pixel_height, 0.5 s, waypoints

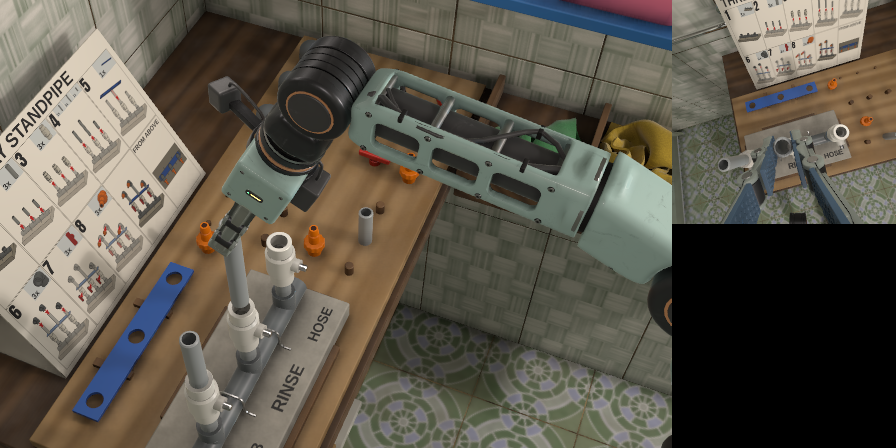R -117 789 628, -39 91 18, 42 0 91, 20. Base. Camera 1156, 0 78 63, 100 0 0

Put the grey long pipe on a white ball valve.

R232234355500500500480 B500500500
